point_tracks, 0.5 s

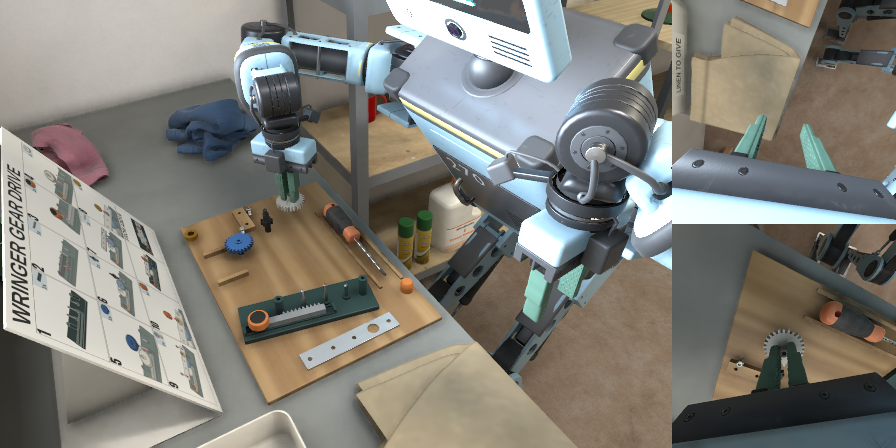R -90 -58 1020, 5 77 63, 91 23 -35, 10. L 239 80 578, 4 77 64, 83 -38 41, 48. Base. Camera 1466, -4 -77 -64
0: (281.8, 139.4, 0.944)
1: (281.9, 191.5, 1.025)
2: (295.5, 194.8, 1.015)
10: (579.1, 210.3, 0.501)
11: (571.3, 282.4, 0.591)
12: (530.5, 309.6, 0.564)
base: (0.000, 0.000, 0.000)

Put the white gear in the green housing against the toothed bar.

0: (285.8, 166.1, 0.829)
1: (287.6, 223.2, 0.908)
2: (298.1, 225.6, 0.902)
10: (579.1, 210.9, 0.501)
11: (571.2, 282.8, 0.591)
12: (530.5, 310.0, 0.564)
